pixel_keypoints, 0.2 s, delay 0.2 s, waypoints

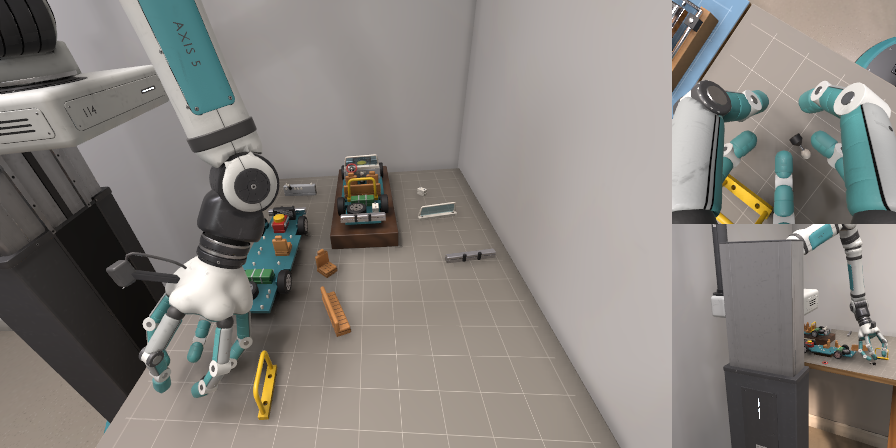R -190 186 403, -31 95 9, 38 3 92, 53, tips 0 -35 147, 33 -11 147, 20 28 146, -20 28 147, -33 -11 147. Base. Camera 406, -11 -83 -55

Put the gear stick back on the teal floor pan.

R381579574325722493372708499t500500500i500500500m499499500r500501500l501500500 B500500500
